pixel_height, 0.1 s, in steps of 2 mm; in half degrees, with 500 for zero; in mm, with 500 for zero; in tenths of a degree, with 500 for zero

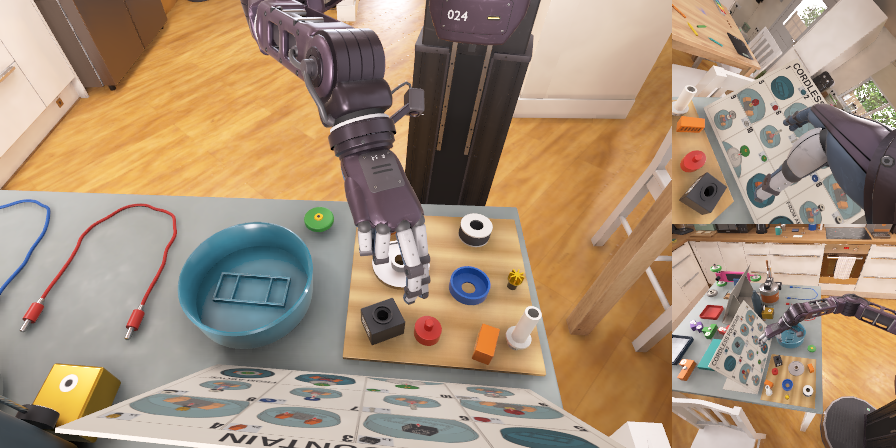R 37 365 257, -3 97 -24, 37 -21 -91, 81, tips 13 -11 103, 20 89 104, 5 90 105, -9 34 55, -19 32 50. Base. Camera 1433, -5 76 65, 100 6 0

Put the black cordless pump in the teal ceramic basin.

R386260522519503497500t500500500r500500500l500500500 B500500500
